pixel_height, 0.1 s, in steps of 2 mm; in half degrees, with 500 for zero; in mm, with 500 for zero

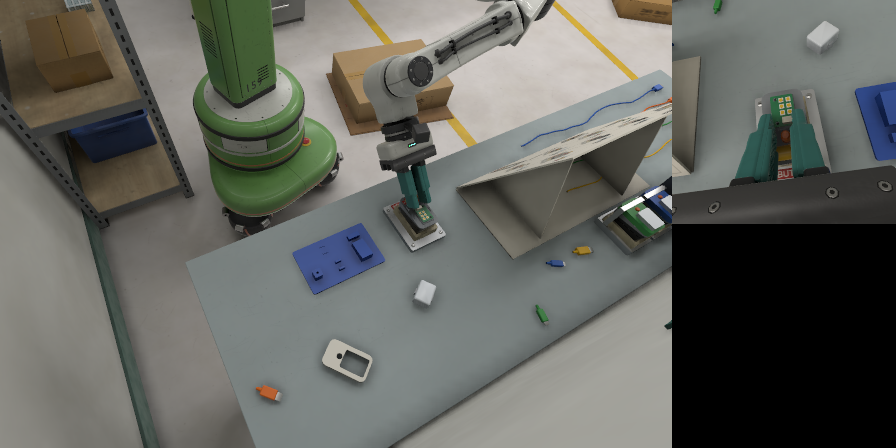R 200 625 442, 34 70 -63, -88 0 -47, 18. Camera 1499, 6 85 52, 100 -7 0

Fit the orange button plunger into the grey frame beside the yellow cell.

R417198437500500500502
